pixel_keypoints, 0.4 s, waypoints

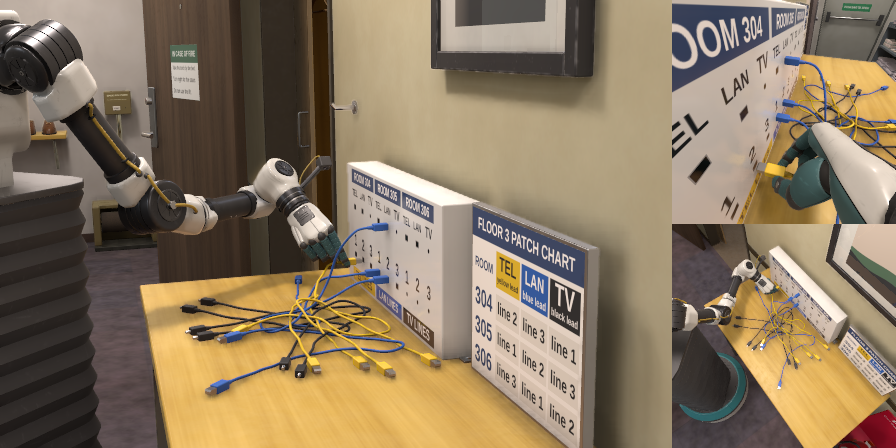R 16 73 1863, 55 79 26, 19 19 -96, 2, tips 14 35 123, 16 59 125, 7 45 63, -10 42 56, -22 42 51. Base. Camera 496, -2 -98 -19

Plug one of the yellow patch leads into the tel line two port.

R477482501509551499511553503t505525489i505476489m500499501r500500500l500500500 B500500500
